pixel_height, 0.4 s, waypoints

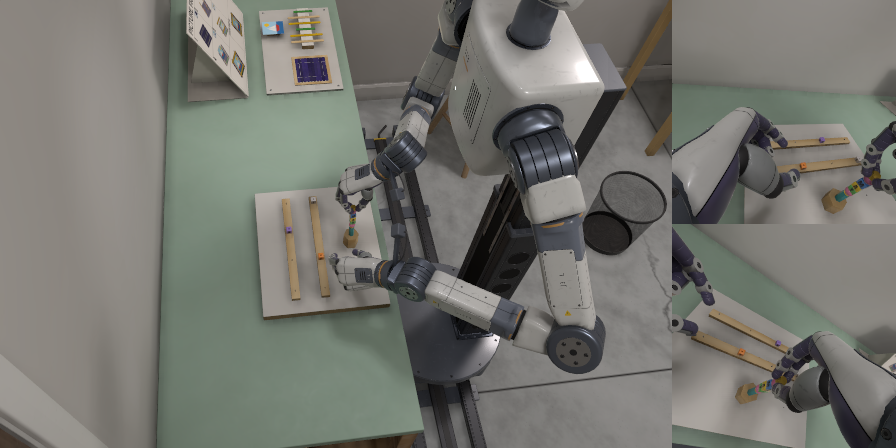R 86 1202 851, 0 100 -2, -100 0 4, 4, tips 15 36 124, 24 53 125, 6 57 125, -10 42 57, -22 42 51. L 63 1196 711, -17 67 72, 97 0 23, 20, tips 15 -22 124, 15 -71 126, 6 -43 74, -10 -41 66, -21 -39 59. Base. Camera 1388, 3 83 55, 100 -3 0

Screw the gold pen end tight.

R353206187502529501496t501513495i498495498m500493497r501499501l500500500 L344254192500500500501t500500500i500500500m500500500r500500499l500500500 B500499500
